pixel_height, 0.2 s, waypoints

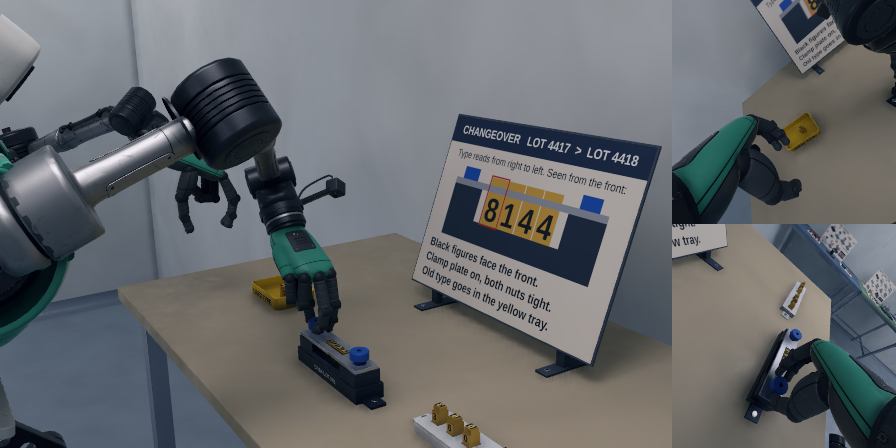R -44 443 1083, 0 100 1, 48 1 -88, 25, tips 15 26 124, 24 66 126, 6 66 126, -10 43 56, -22 42 51. L -227 346 1292, 0 100 -1, -87 0 -49, 51, tips 15 -14 124, 23 -80 126, 6 -79 125, -10 -40 66, -21 -39 59. Base. Camera 511, -1 27 96, 100 4 0

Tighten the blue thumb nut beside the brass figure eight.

R315319068500436499507t500497500i500504500m500505500r500498504l500499503 L207221165500500500501t500500500r500500500l500500499 B500500500
